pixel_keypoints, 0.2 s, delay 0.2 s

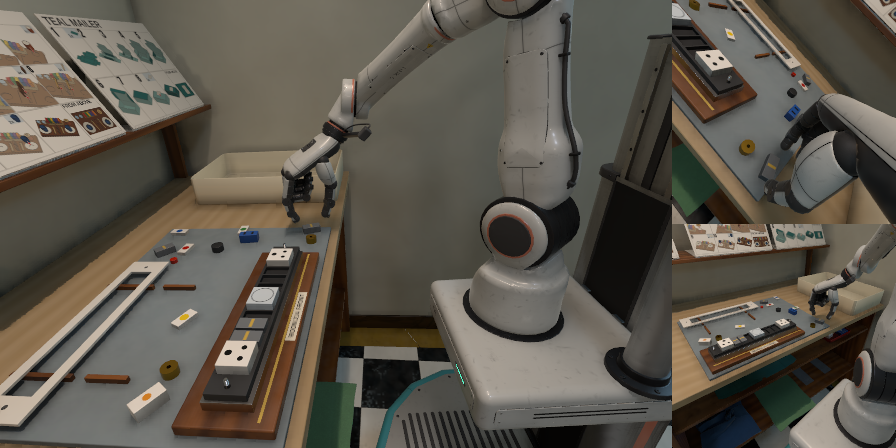R -64 -28 889, 6 89 45, -97 16 -19, 33, tips 21 29 177, 22 104 178, 9 62 105, -14 57 93, -30 56 84. Base. Camera 429, -6 -89 -45

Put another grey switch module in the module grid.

R468414498t500500500m500500500r500500500l500500500 B500500500
